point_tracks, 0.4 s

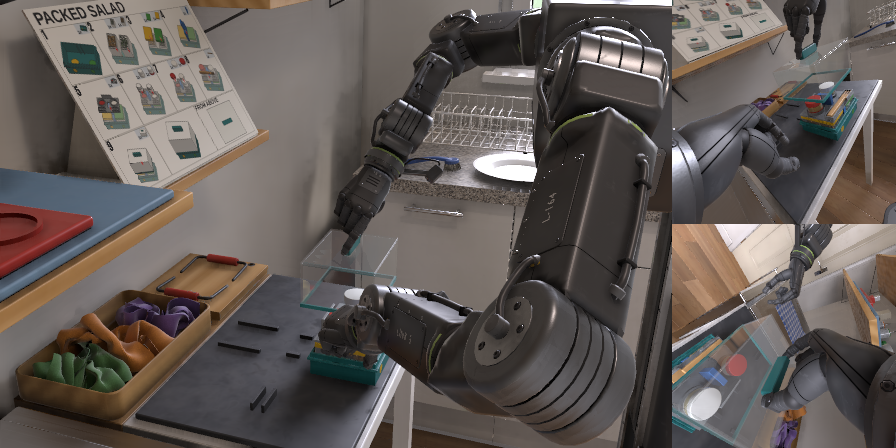R 25 26 1164, -37 81 45, -32 34 -88, 37, tips 13 6 105, 14 72 106, 5 38 53, -9 36 47, -18 35 43. L 32 178 998, 12 72 69, 64 47 -60, 11, tips 12 -23 105, 13 -56 105, 6 -37 62, -8 -34 55, -18 -33 50. Base. Camera 684, 1 -93 -37
0: (381.2, 175.8, 1.110)
1: (356.3, 232.9, 1.189)
2: (345.5, 245.9, 1.139)
3: (0.013, 0.006, 0.105)
4: (0.014, 0.072, 0.106)
5: (0.005, 0.038, 0.053)
6: (-0.009, 0.036, 0.047)
7: (-0.018, 0.035, 0.043)
10: (349.2, 295.9, 0.916)
11: (365.8, 359.8, 0.989)
12: (350.8, 346.7, 1.007)
13: (0.012, -0.023, 0.105)
14: (0.013, -0.056, 0.105)
15: (0.006, -0.037, 0.062)
16: (-0.008, -0.034, 0.055)
17: (-0.018, -0.033, 0.050)
base: (0.000, 0.000, 0.000)

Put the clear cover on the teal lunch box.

0: (388.1, 186.4, 1.121)
1: (362.1, 244.0, 1.194)
2: (354.5, 253.7, 1.157)
3: (0.014, 0.028, 0.103)
4: (0.015, 0.052, 0.103)
5: (0.005, 0.037, 0.053)
7: (-0.018, 0.034, 0.043)
10: (348.6, 296.2, 0.915)
11: (365.4, 360.1, 0.988)
12: (350.2, 346.9, 1.007)
17: (-0.017, -0.033, 0.049)
